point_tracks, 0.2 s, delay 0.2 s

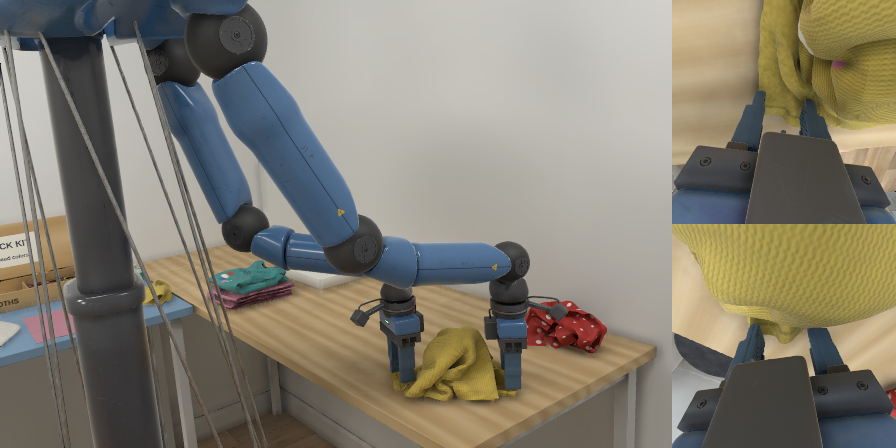R 331 287 1181, 8 98 21, 14 -22 97, 50. L 131 290 1236, 8 98 20, 29 17 -94, 42. Base. Camera 1368, -7 -98 -20
0: (508.5, 314.4, 1.157)
1: (512.3, 382.8, 1.147)
2: (507.5, 366.1, 1.215)
10: (397.6, 312.2, 1.211)
11: (407.3, 375.7, 1.207)
12: (395.3, 363.5, 1.265)
base: (0.000, 0.000, 0.000)

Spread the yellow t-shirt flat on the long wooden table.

0: (508.6, 316.5, 1.157)
1: (512.4, 385.0, 1.147)
2: (507.5, 368.1, 1.215)
10: (397.8, 313.4, 1.212)
11: (407.4, 376.9, 1.208)
12: (395.4, 364.6, 1.265)
